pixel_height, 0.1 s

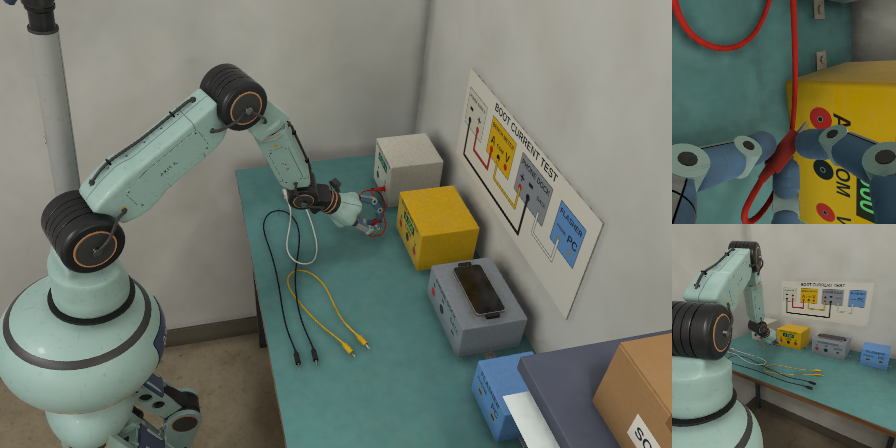R 124 1064 1264, 74 62 26, 66 -60 -45, 13, tips 0 -15 146, 15 8 145, -9 7 146. Base. Camera 1119, 1 65 76, 100 -2 0

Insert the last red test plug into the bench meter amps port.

R375222052508508499487t500503499i499499500m503496498 B500500500
